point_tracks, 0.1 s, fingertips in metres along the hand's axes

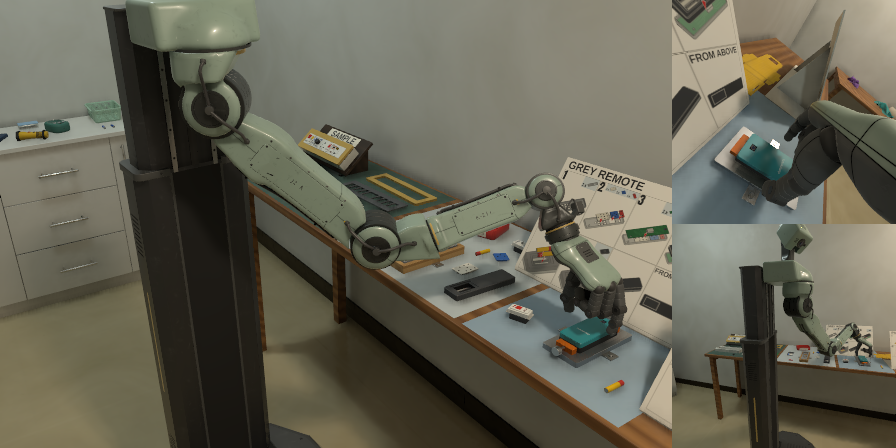R 501 181 1221, 5 91 42, 55 33 -77, 52, tips 21 7 149, 19 104 150, 8 52 87, -13 48 77. Base. Camera 737, -3 -92 -40
0: (597.0, 261.4, 1.170)
1: (574.1, 307.1, 1.248)
2: (605.6, 323.2, 1.193)
3 thumb: (0.021, 0.007, 0.149)
4 index: (0.019, 0.104, 0.150)
5 middle: (0.008, 0.052, 0.087)
6 ring: (-0.013, 0.048, 0.077)
base: (0.000, 0.000, 0.000)

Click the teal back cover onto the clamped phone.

0: (597.8, 247.5, 1.153)
1: (572.5, 293.8, 1.235)
2: (608.5, 311.6, 1.172)
3 thumb: (0.021, 0.001, 0.149)
4 index: (0.019, 0.111, 0.150)
5 middle: (0.008, 0.053, 0.089)
6 ring: (-0.013, 0.049, 0.078)
